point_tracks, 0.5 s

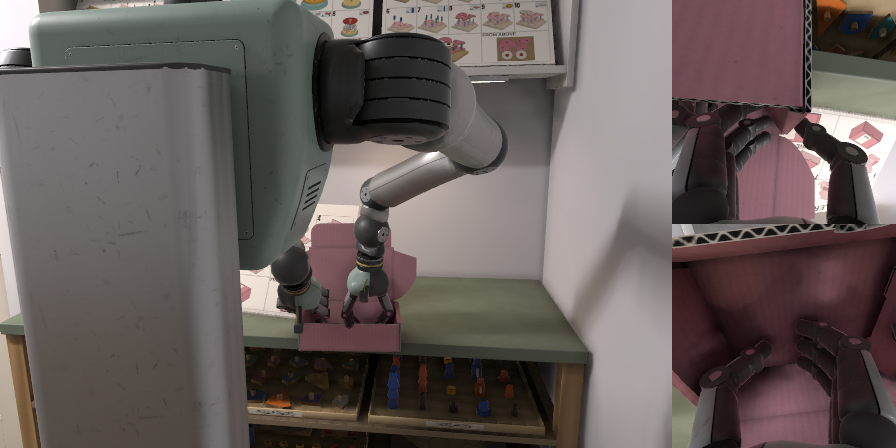R 68 232 1234, -3 94 33, -99 -6 8, 25, tips 0 -22 145, 23 21 147, 0 21 147, -23 21 147. L -69 196 1229, 8 51 86, -100 0 9, 23, tips 0 20 144, 23 -29 147, 0 -21 146, -23 -21 146. Base. Camera 508, -2 -98 -21
0: (367.7, 276.8, 1.194)
1: (374.9, 325.3, 1.232)
2: (355.1, 323.8, 1.236)
3: (0.000, -0.022, 0.145)
4: (0.023, 0.021, 0.147)
5: (0.000, 0.021, 0.147)
6: (-0.023, 0.021, 0.147)
10: (297.5, 287.8, 1.126)
11: (295.4, 309.0, 1.231)
12: (314.0, 309.1, 1.227)
13: (0.000, 0.020, 0.144)
14: (0.023, -0.029, 0.147)
15: (0.000, -0.021, 0.146)
16: (-0.023, -0.021, 0.146)
base: (0.000, 0.000, 0.000)

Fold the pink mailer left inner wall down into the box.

0: (368.2, 281.9, 1.194)
1: (375.6, 330.3, 1.232)
2: (354.8, 328.6, 1.236)
3: (0.000, -0.025, 0.147)
4: (0.023, 0.018, 0.146)
10: (296.1, 286.5, 1.128)
11: (295.2, 307.8, 1.232)
12: (311.2, 308.0, 1.229)
13: (0.000, 0.017, 0.144)
14: (0.023, -0.022, 0.146)
15: (0.000, -0.017, 0.146)
16: (-0.023, -0.018, 0.146)
